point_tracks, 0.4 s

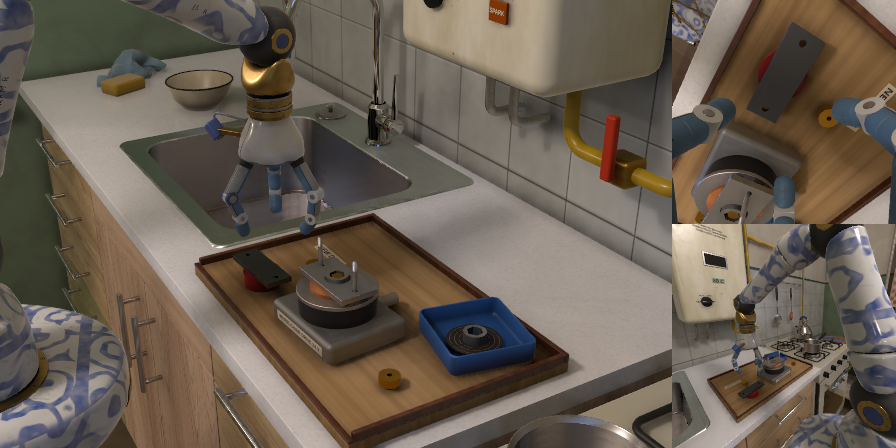R -84 -8 1240, 1 90 43, 84 -24 48, 78, tips 0 -47 147, 41 24 147, -41 24 146. Base. Camera 660, -2 -90 -44
0: (270.0, 134.0, 1.188)
1: (241.9, 225.6, 1.216)
2: (304.7, 208.3, 1.263)
3: (0.000, -0.047, 0.147)
4: (0.041, 0.024, 0.147)
5: (-0.041, 0.024, 0.146)
base: (0.000, 0.000, 0.000)

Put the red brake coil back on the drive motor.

0: (261.0, 169.2, 1.226)
1: (234.7, 257.3, 1.255)
2: (296.2, 238.6, 1.303)
3: (0.000, -0.048, 0.147)
